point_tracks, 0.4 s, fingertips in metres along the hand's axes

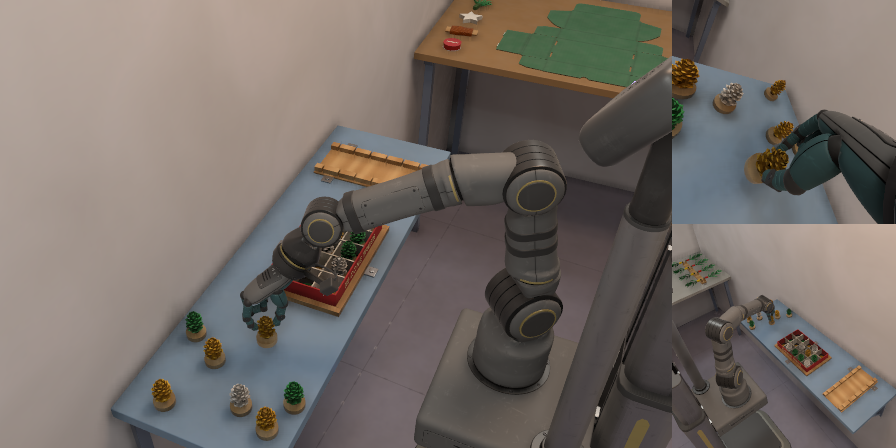R -119 164 1170, 0 76 65, -97 16 -19, 13, tips 13 21 104, 14 56 105, 6 37 55. Base. Camera 966, 0 -76 -65
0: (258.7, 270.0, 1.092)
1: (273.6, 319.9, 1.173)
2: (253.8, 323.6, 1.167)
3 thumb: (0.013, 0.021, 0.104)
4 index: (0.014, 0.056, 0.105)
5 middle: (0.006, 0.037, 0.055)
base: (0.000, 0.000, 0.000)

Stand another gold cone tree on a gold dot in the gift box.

0: (276.4, 210.8, 1.128)
1: (286.1, 263.6, 1.208)
2: (274.7, 265.8, 1.204)
3 thumb: (0.014, 0.031, 0.102)
4 index: (0.015, 0.046, 0.103)
5 middle: (0.006, 0.038, 0.053)
